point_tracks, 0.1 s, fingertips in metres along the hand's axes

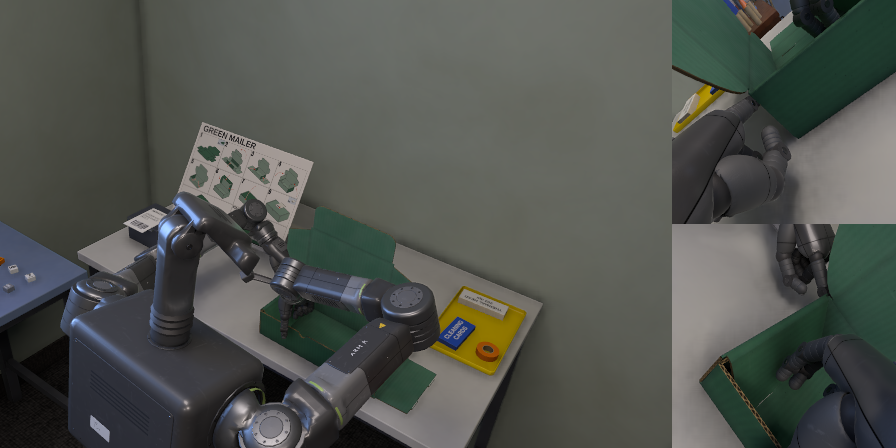R -114 239 1444, -12 88 46, 18 -43 88, 63, tips 15 7 125, 24 85 126, 6 86 125, -10 40 66, -22 39 60. L -132 172 1639, 11 91 39, -83 -14 54, 0, tips 31 -83 88, 26 -145 95, 5 -40 65, -9 -38 59, -19 -34 59. Base. Camera 1016, 10 -85 -52
0: (291.9, 280.2, 1.390)
1: (283.2, 332.2, 1.407)
2: (291.8, 312.1, 1.481)
3 thumb: (0.015, 0.007, 0.125)
4 index: (0.024, 0.085, 0.126)
5 middle: (0.006, 0.086, 0.125)
6 ring: (-0.010, 0.040, 0.066)
7 little: (-0.022, 0.039, 0.060)
10: (280.6, 246.6, 1.592)
11: (283.9, 285.3, 1.645)
12: (289.7, 286.7, 1.634)
13 thumb: (0.031, -0.083, 0.088)
14 index: (0.026, -0.145, 0.095)
15 middle: (0.005, -0.040, 0.065)
16 ring: (-0.009, -0.038, 0.059)
17 little: (-0.019, -0.034, 0.059)
base: (0.000, 0.000, 0.000)

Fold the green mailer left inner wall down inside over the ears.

0: (292.0, 280.3, 1.390)
1: (283.6, 331.5, 1.411)
2: (291.6, 313.0, 1.479)
3 thumb: (0.015, 0.014, 0.125)
4 index: (0.024, 0.086, 0.126)
5 middle: (0.006, 0.082, 0.125)
6 ring: (-0.010, 0.040, 0.064)
7 little: (-0.021, 0.039, 0.058)
10: (269.2, 242.1, 1.597)
11: (266.8, 278.8, 1.661)
12: (282.2, 282.2, 1.639)
13 thumb: (0.020, -0.017, 0.125)
14 index: (0.020, -0.052, 0.118)
15 middle: (0.004, -0.078, 0.125)
16 ring: (-0.014, -0.078, 0.121)
17 little: (-0.027, -0.071, 0.108)
